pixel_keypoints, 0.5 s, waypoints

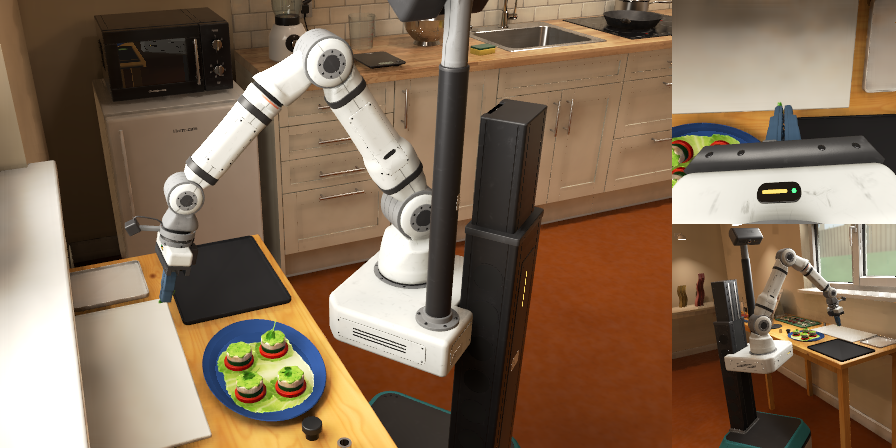R -346 144 1438, -24 91 34, -41 -41 81, 2. Base. Camera 870, -1 -89 -45

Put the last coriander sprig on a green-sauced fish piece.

R396558445385644448384637445 B500500500
